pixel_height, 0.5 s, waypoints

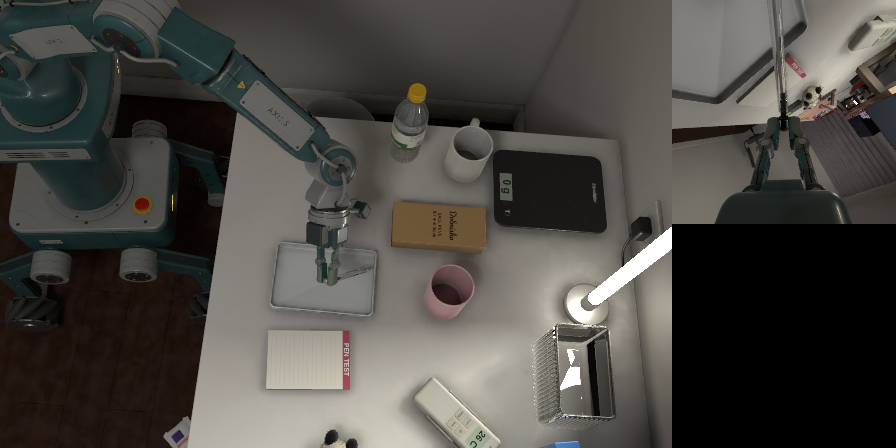R 18 1121 382, -1 67 -74, 80 -44 -42, 9. Base. Camera 1239, 3 92 39, 100 -3 0

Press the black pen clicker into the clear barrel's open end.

R356258149458456529491 B500500500
